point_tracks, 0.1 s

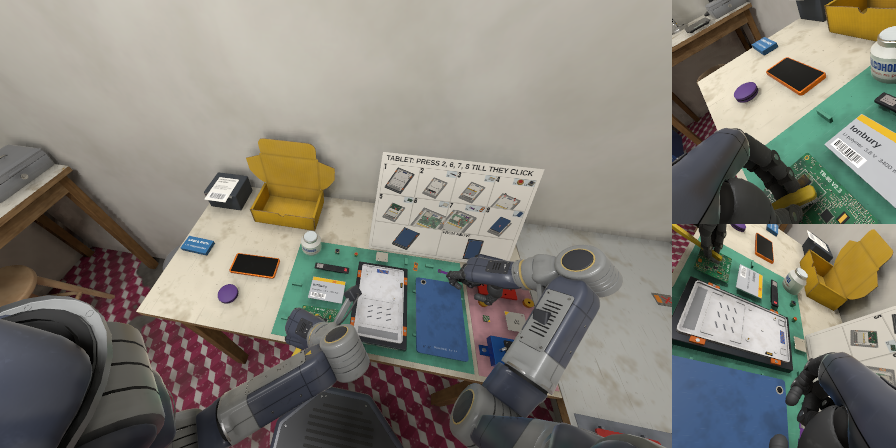R 314 166 620, 0 63 78, -82 -45 36, 17, tips 17 24 107, 17 69 108, 6 43 74, -10 40 66, -21 39 60. L -61 253 652, 10 43 90, 91 33 -26, 8, tips 15 -34 124, 23 -56 126, 6 -57 125, -10 -43 56, -22 -42 51. Base. Camera 696, 0 -63 -78
0: (488.5, 267.3, 0.526)
1: (473.1, 296.2, 0.613)
2: (457.8, 287.9, 0.626)
3: (0.017, 0.024, 0.107)
4: (0.017, 0.069, 0.108)
5: (0.006, 0.043, 0.074)
6: (-0.010, 0.040, 0.066)
7: (-0.021, 0.039, 0.060)
10: (300.2, 318.3, 0.544)
11: (315.8, 325.1, 0.648)
12: (306.2, 320.5, 0.656)
13: (0.015, -0.034, 0.124)
14: (0.023, -0.056, 0.126)
15: (0.006, -0.057, 0.125)
16: (-0.010, -0.043, 0.056)
17: (-0.022, -0.042, 0.051)
base: (0.000, 0.000, 0.000)

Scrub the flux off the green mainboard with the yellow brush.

0: (488.2, 267.2, 0.526)
1: (473.0, 296.2, 0.613)
2: (457.6, 287.8, 0.626)
3: (0.017, 0.024, 0.106)
5: (0.006, 0.044, 0.074)
7: (-0.021, 0.039, 0.059)
10: (295.0, 312.4, 0.553)
11: (309.8, 319.6, 0.658)
12: (303.0, 316.3, 0.664)
13: (0.018, -0.055, 0.117)
14: (0.022, -0.045, 0.122)
15: (0.006, -0.049, 0.122)
17: (-0.021, -0.041, 0.052)
